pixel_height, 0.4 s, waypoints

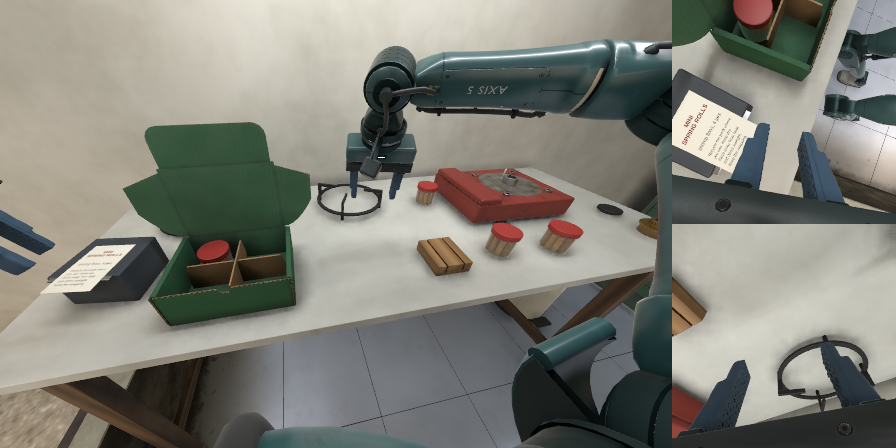R 77 215 415, 3 94 34, -100 0 8, 67. L -392 196 209, 36 92 12, 33 -1 -94, 28. Base. Head -19 36. Camera 374, 0 58 81, 100 0 0

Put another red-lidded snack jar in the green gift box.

R410169159500514500499 L026252178 B500500500
